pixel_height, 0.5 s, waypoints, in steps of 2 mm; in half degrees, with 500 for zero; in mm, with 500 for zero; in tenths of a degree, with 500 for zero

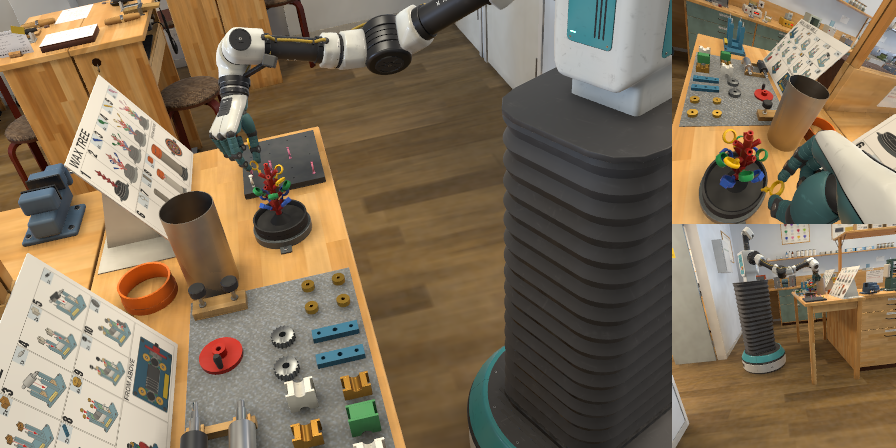R -287 665 1118, 23 96 -19, -47 -6 -88, 7, tips 15 32 124, 15 63 125, 6 44 68, -10 42 60, -21 40 55. Base. Camera 1657, -10 60 79, 99 16 0

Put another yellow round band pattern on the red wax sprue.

R248163503498515482493t500503499i501497499m500500500r500500499l500500500 B500500500
